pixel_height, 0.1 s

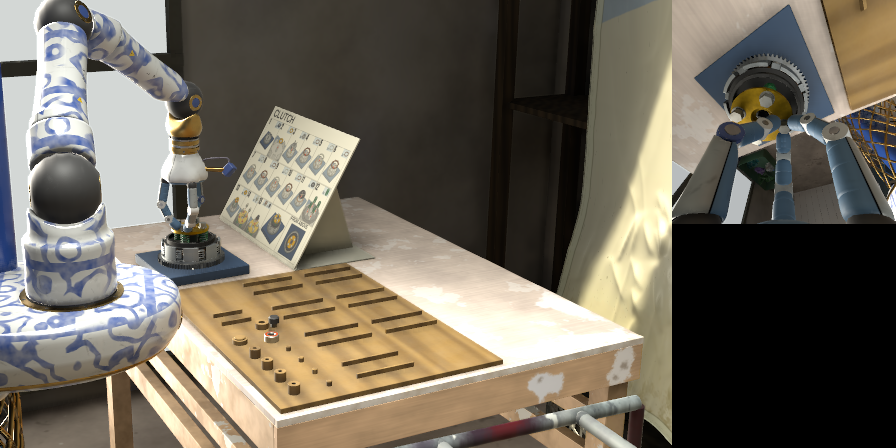R -300 601 2015, -3 100 1, -51 0 -86, 12, tips 0 -13 147, 12 7 146, -13 7 146. Base. Camera 708, 0 29 96, 100 -1 0

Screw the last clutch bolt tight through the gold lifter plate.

R184222107500500500507t500496500i502501500m496501500 B500500500
